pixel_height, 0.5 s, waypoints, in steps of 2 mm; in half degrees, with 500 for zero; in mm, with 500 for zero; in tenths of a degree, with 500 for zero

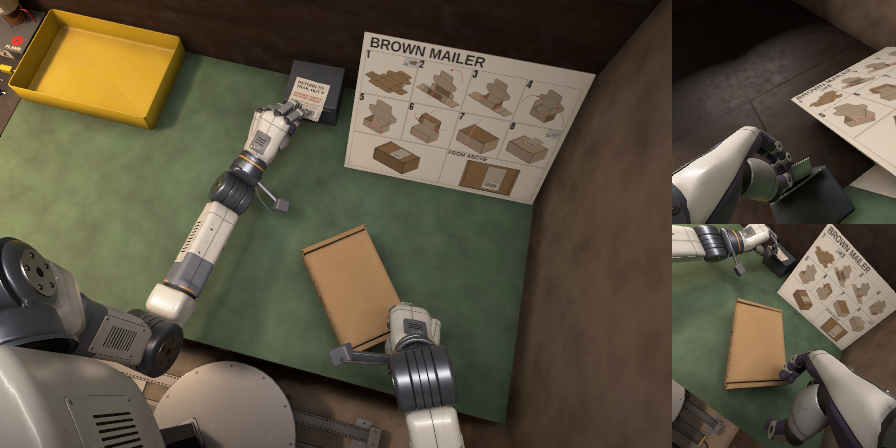R 104 826 75, -4 97 -23, 17 24 96, 60, tips 15 9 124, 24 84 125, 6 84 125, -10 40 66, -21 39 59. L -67 890 554, 49 42 76, -23 91 -35, 0, tips 16 -41 123, 24 -53 125, 6 -52 125, -10 -42 57, -22 -41 51. Base. Camera 1871, 1 94 33, 100 -1 0

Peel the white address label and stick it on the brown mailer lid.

R393344522500500500501t500500500i500500500m500500500r500500500l501500500 L289112524503503498500t501493498i499504498m500503497r499499499l500499500 B500500500
